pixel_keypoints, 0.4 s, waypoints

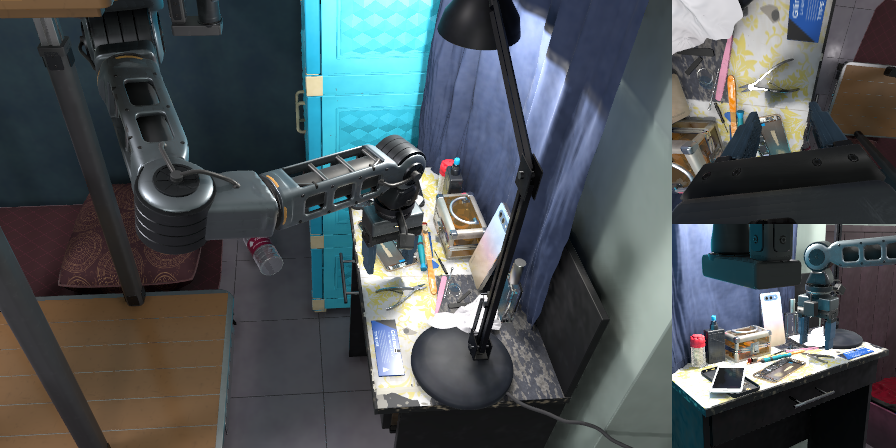R 96 66 1111, -1 73 68, -94 22 -25, 67. Camera 864, 1 -73 -68

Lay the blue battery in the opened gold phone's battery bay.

R556520451572588451529598459
